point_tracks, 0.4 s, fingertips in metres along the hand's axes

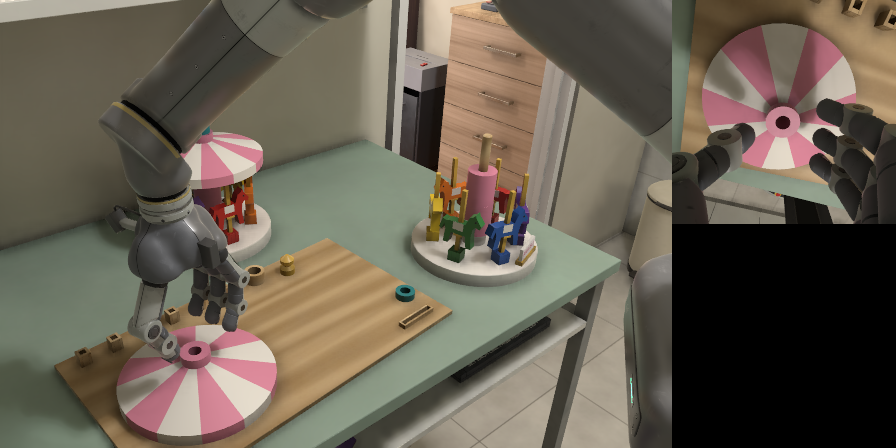R -186 132 822, 3 84 54, 54 -47 70, 55, tips 0 -40 176, 30 38 178, 0 38 178, -30 38 178. Base. Camera 635, 1 -87 -50
0: (174.7, 249.5, 0.757)
1: (169.2, 343.4, 0.796)
2: (209.9, 309.2, 0.849)
3 thumb: (0.000, -0.040, 0.176)
4 index: (0.030, 0.038, 0.178)
5 middle: (0.000, 0.038, 0.178)
6 ring: (-0.030, 0.038, 0.178)
base: (0.000, 0.000, 0.000)

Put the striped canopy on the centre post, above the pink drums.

0: (178.2, 272.5, 0.774)
1: (175.3, 360.9, 0.817)
2: (209.7, 330.6, 0.862)
3 thumb: (0.000, -0.038, 0.177)
4 index: (0.030, 0.036, 0.178)
5 middle: (0.000, 0.036, 0.179)
6 ring: (-0.030, 0.036, 0.178)
